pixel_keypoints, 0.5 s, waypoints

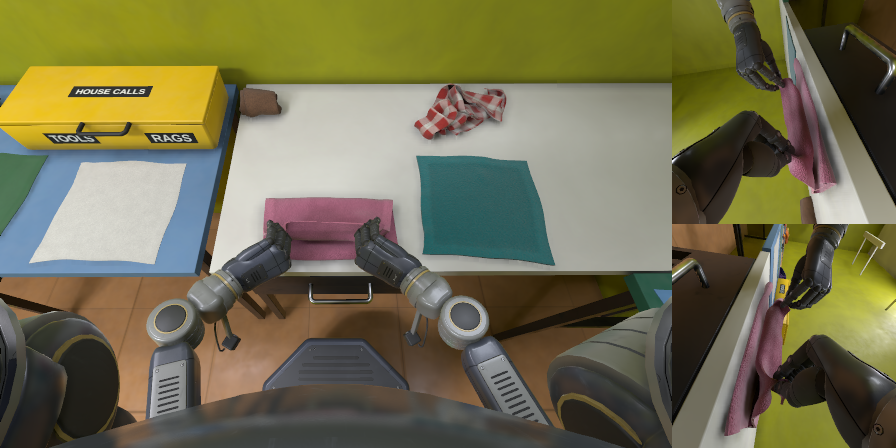R 70 22 620, -4 -57 82, -96 -20 -19, 0, tips 13 37 124, 22 50 126, 2 50 127, -13 47 122, -27 49 109. L -118 28 617, 3 -57 82, -97 19 16, 0, tips 14 -46 123, 23 -53 127, 4 -44 123, -13 -47 122, -28 -49 109. Base. Head 0 62. Camera 1400, 0 -47 -88

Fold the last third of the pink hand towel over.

R542577499540516500527512498t508541477i496475487m504486492r500500500l500500500 L428583499437521499446518499t507463477i495528486m502507495r500500500l500499500 B500500500 E500500
